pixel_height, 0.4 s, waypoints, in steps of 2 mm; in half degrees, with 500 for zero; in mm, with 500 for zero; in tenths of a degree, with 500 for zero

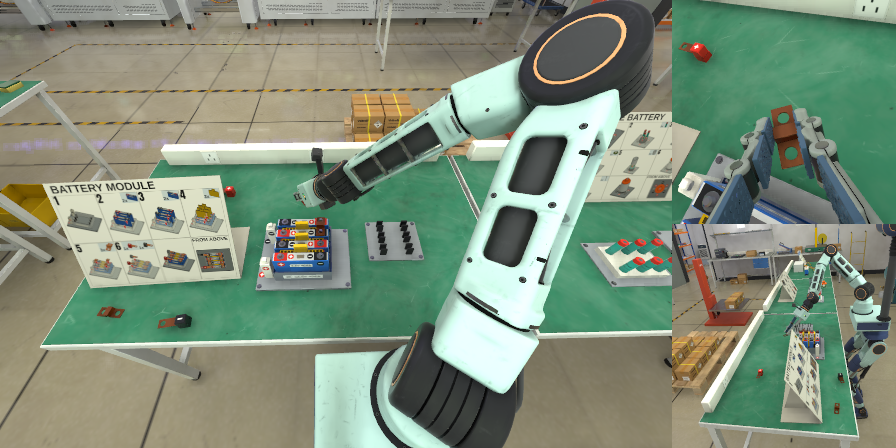R -99 547 550, -41 70 59, 82 -1 58, 23. Base. Camera 1489, 0 78 62, 100 0 0

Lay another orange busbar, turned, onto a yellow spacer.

R283209496500550501490 B500500500
